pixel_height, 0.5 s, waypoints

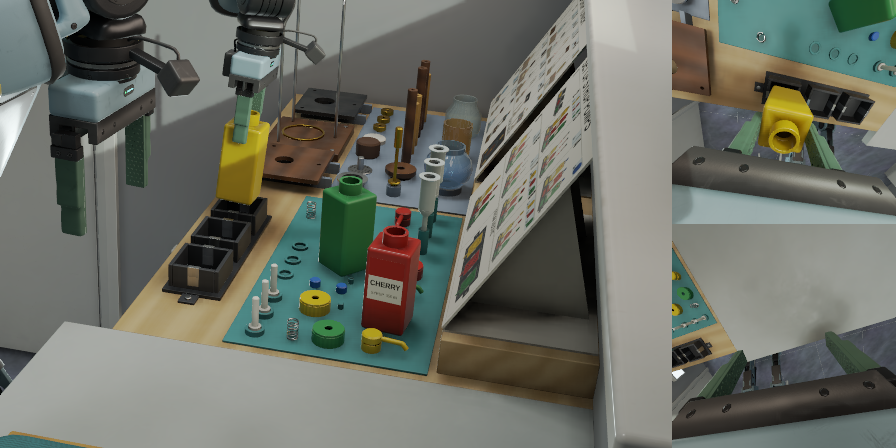R -187 409 894, 0 100 0, -30 0 -95, 110. L -99 559 1496, -10 99 -7, -20 -9 -98, 57. Base. Camera 717, 3 43 90, 100 -6 0

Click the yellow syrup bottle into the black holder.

R106195308 L246132151501500499490 B500500500
